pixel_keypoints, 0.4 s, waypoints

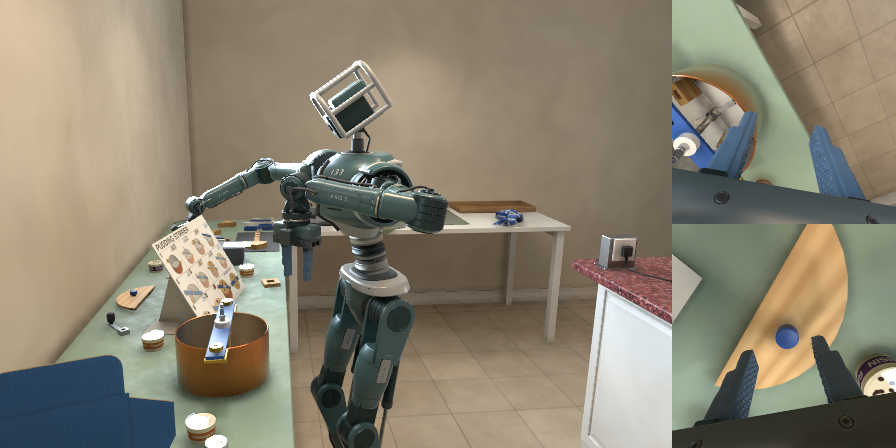R -521 136 2064, 0 98 22, -76 -14 63, 49. L -92 117 1298, 0 98 21, 81 13 -57, 49. Base. Camera 654, 1 -98 -22

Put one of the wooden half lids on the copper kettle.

R361520505368568505357563505 L460499500 B500500500
